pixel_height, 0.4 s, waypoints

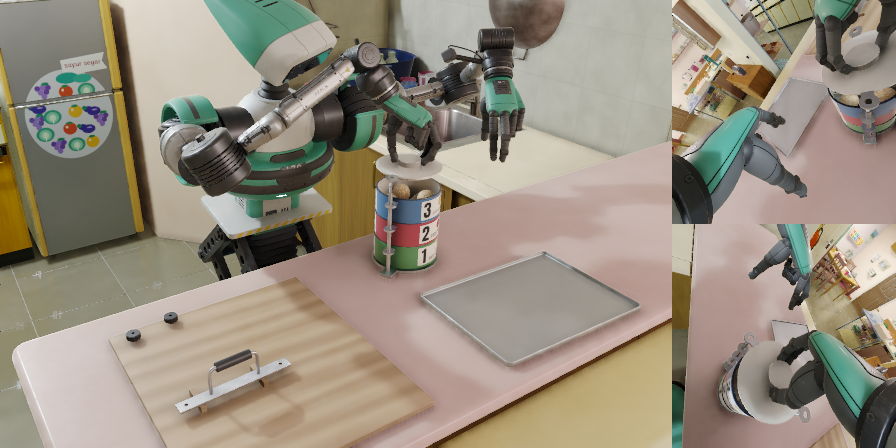R 146 470 1227, -2 100 0, 100 2 -9, 41, tips 14 16 125, 24 71 126, 7 73 126, -10 43 56, -22 41 51. L 323 473 1299, 0 100 1, -3 -1 100, 96, tips 15 12 123, 23 -102 125, 6 -106 125, -10 -40 66, -21 -39 59. Base. Camera 701, 0 45 89, 100 1 0

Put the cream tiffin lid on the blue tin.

R409161220498503499485t501515498i499492498m500493498r500499500l500500500 L490144228i500497499m500500500r500500500l500500500 B500500500
